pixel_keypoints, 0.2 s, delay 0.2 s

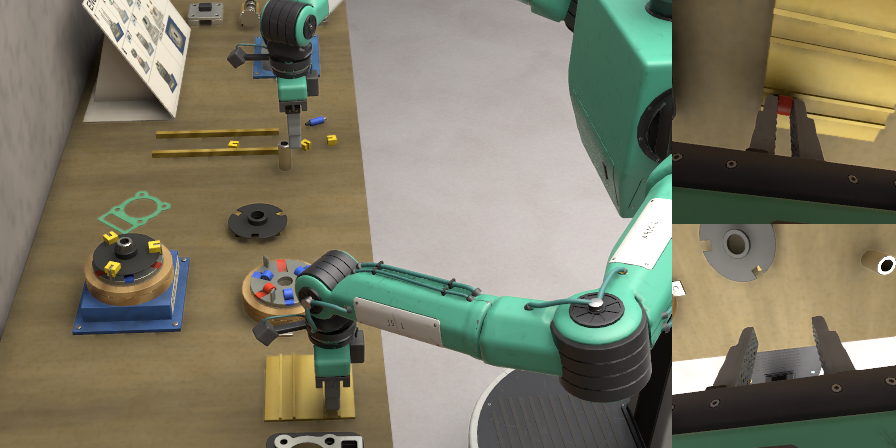R -73 -160 1749, 2 80 60, -8 -59 80, 52. L -5 246 1432, 1 80 60, -4 -60 80, 13. Camera 1082, -1 -80 -60

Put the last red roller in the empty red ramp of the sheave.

R425356509429460508429427508 L493631487494715487495737489
